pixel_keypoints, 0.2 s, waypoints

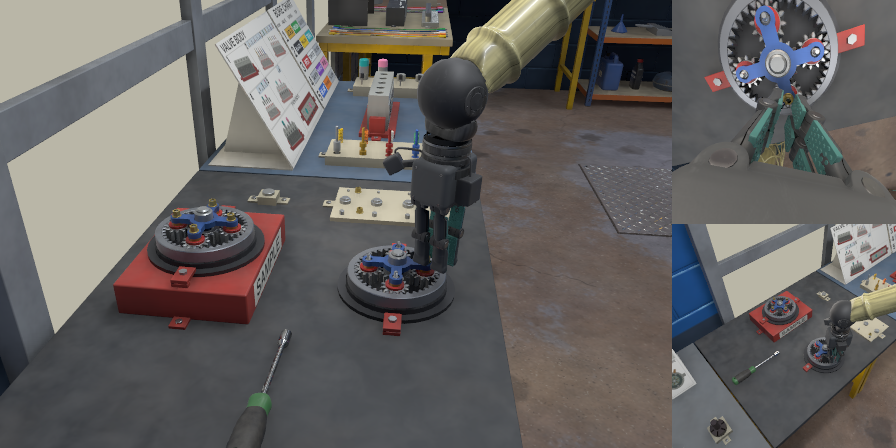R 143 41 849, -1 88 47, 65 -35 67, 15. Base. Camera 509, 0 -88 -47

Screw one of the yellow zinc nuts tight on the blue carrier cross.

R607423508599547503600529511 B500500500
